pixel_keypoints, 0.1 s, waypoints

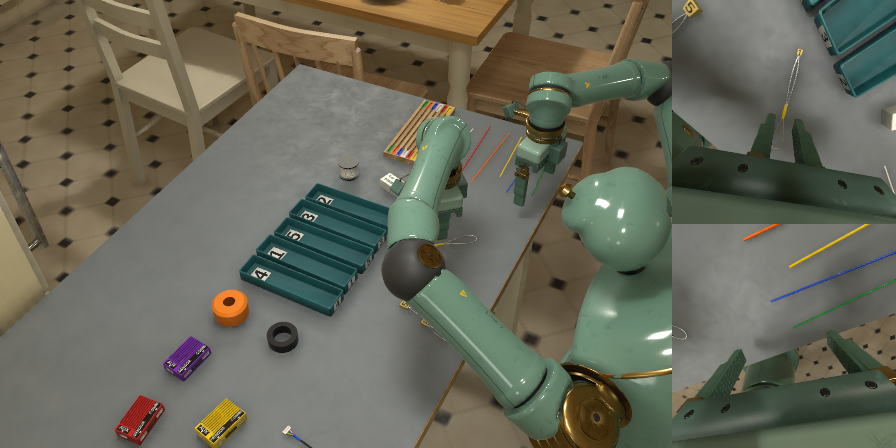R 396 -82 1460, 6 72 70, 64 -56 52, 110. L 195 6 1389, 6 72 69, -19 -67 72, 24. Camera 1032, -6 -72 -70

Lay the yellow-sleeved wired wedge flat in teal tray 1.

R704366501680464501712412501 L604444513598503512605526512
